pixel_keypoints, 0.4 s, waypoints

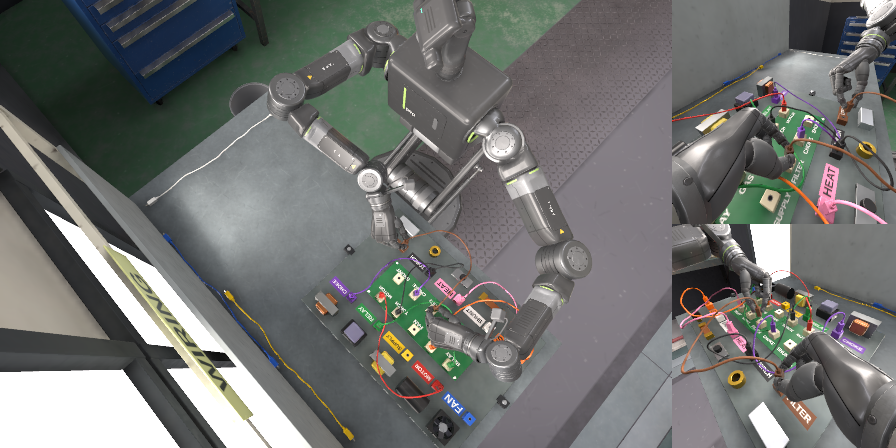R 194 51 1138, 59 42 69, -28 91 -32, 1, tips 15 35 124, 16 57 125, 6 45 62, -10 43 56, -22 41 51. L 265 230 1067, -3 -29 96, 100 4 4, 3, tips 15 -33 124, 16 -57 126, 7 -45 64, -10 -43 56, -22 -42 51. Base. Camera 1169, -1 -33 -94

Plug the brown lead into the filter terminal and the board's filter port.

R545499502566522501566528503t502506498i501494498m500500501r500500500l500501500 L611664502600627502594626502t500493498i501508497m500500500r499500500l500500500 B500500500
